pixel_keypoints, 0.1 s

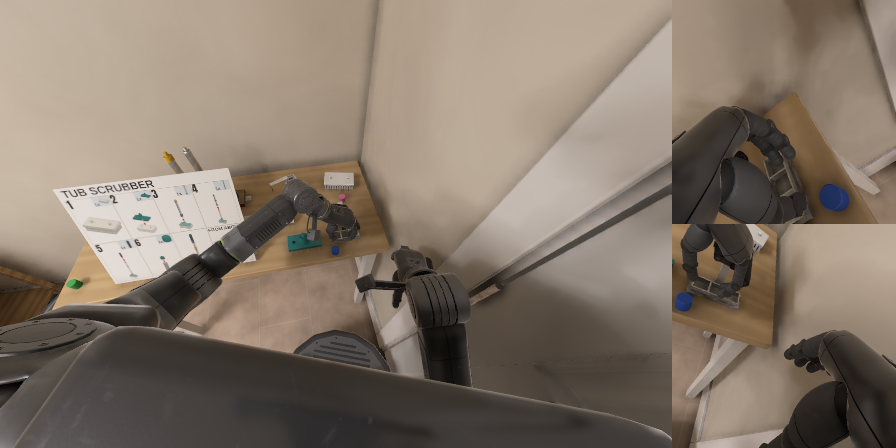R 146 133 544, 0 57 82, 16 -81 56, 96, tips 15 -12 123, 21 106 124, 4 106 125, -13 107 122, -28 104 102. L 19 39 710, 0 56 83, -99 14 -10, 34, tips 15 -22 124, 24 -71 126, 6 -71 125, -10 -41 66, -22 -39 60. Base. Head 9 55. Camera 1433, 0 -57 -82

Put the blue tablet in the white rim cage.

R572547500 L499492478489528479508523480t500501500i500499500m500499500r500500500l500500500 B500500500
